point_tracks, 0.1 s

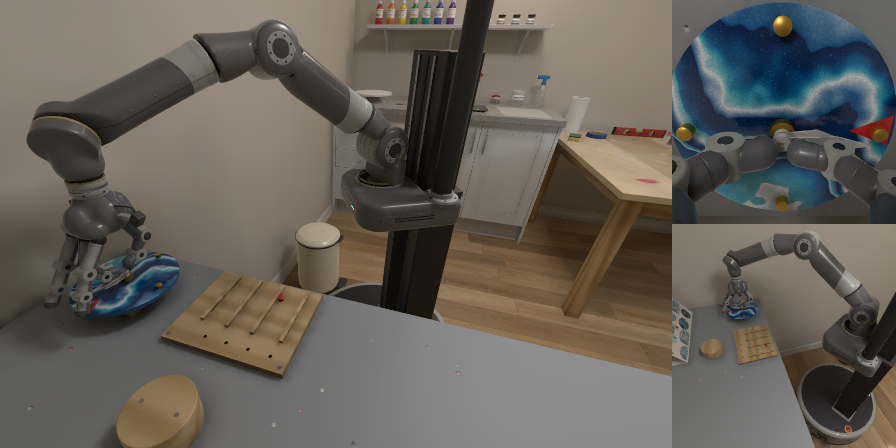R -443 96 644, -2 87 50, -34 46 -82, 6, tips 0 -17 159, 30 105 171, 0 12 161, -30 114 166. Base. Camera 486, 1 -86 -50
0: (101.2, 218.5, 0.584)
1: (127.4, 265.4, 0.655)
2: (116.1, 272.7, 0.633)
3: (0.000, -0.017, 0.159)
4: (0.030, 0.105, 0.171)
5: (0.000, 0.012, 0.161)
6: (-0.030, 0.114, 0.166)
base: (0.000, 0.000, 0.000)

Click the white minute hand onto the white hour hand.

0: (101.6, 219.6, 0.585)
1: (126.5, 267.1, 0.653)
2: (117.8, 272.7, 0.637)
3: (0.000, -0.013, 0.156)
4: (0.030, 0.106, 0.171)
5: (0.000, 0.008, 0.158)
